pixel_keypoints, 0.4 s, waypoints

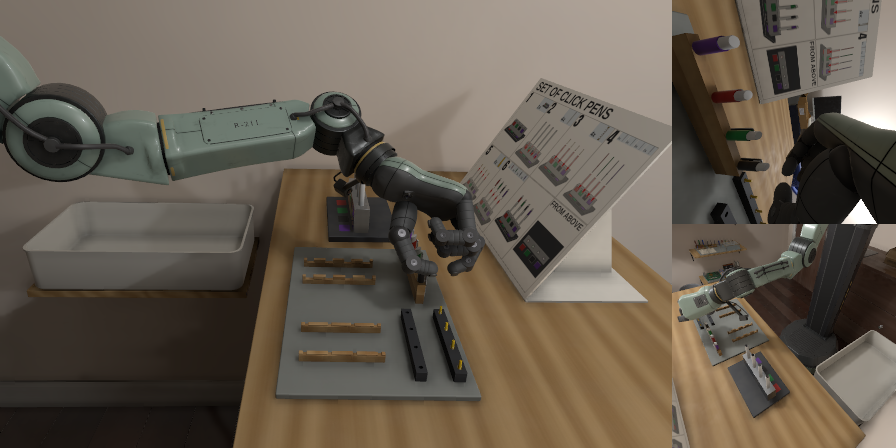R 142 69 620, 10 94 -34, 99 -9 6, 3, tips 22 41 129, 24 73 131, 8 52 90, -14 48 79. Camera 1225, 3 -90 -43

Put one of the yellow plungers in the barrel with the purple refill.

R595465495599593495619590495t500499500i500500500m500500500r500500500
